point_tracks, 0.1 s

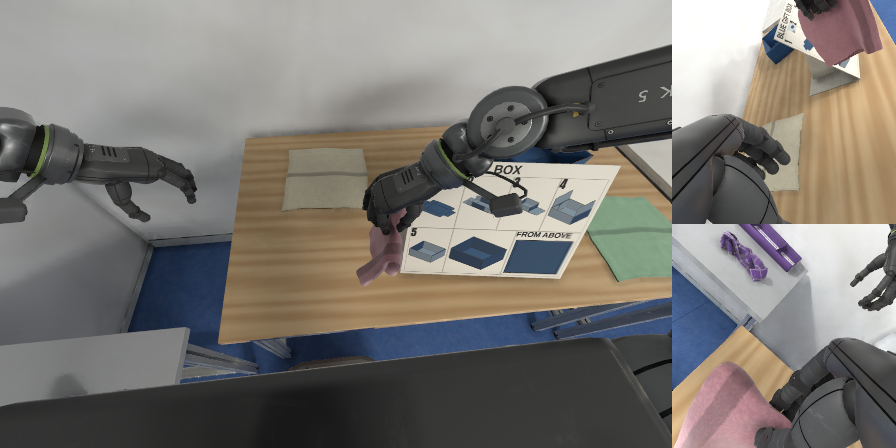R 83 5 406, 0 54 84, -99 9 -5, 8, tips 14 22 105, 17 42 105, 4 42 105, -11 38 103, -23 70 92. L -259 -28 391, 0 54 84, -83 47 -30, 55, tips 13 -5 104, 18 -73 105, 3 -73 105, -11 -74 102, -23 -74 92. Base. Head -6 57. Camera 647, 0 -54 -84
0: (404.4, 173.1, 0.305)
1: (395.8, 225.4, 0.407)
2: (378.4, 226.9, 0.405)
3: (0.014, 0.022, 0.105)
4: (0.017, 0.042, 0.105)
5: (0.004, 0.042, 0.105)
6: (-0.011, 0.038, 0.103)
7: (-0.023, 0.070, 0.092)
10: (107.1, 141.3, 0.290)
11: (140.1, 215.9, 0.380)
12: (190.5, 193.9, 0.403)
13: (0.013, -0.005, 0.104)
14: (0.018, -0.073, 0.105)
15: (0.003, -0.073, 0.105)
16: (-0.011, -0.074, 0.102)
17: (-0.023, -0.074, 0.092)
base: (0.000, 0.000, 0.000)
head: (-0.100, 1.001)

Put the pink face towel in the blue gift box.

0: (407.6, 173.4, 0.305)
1: (395.6, 225.8, 0.406)
2: (383.0, 226.9, 0.405)
3: (0.014, 0.035, 0.101)
4: (0.017, 0.036, 0.103)
5: (0.004, 0.039, 0.104)
6: (-0.011, 0.038, 0.102)
10: (109.8, 140.8, 0.289)
11: (141.7, 215.6, 0.379)
12: (192.6, 193.6, 0.402)
13: (0.012, -0.005, 0.105)
17: (-0.023, -0.075, 0.092)
base: (-0.002, -0.023, 0.000)
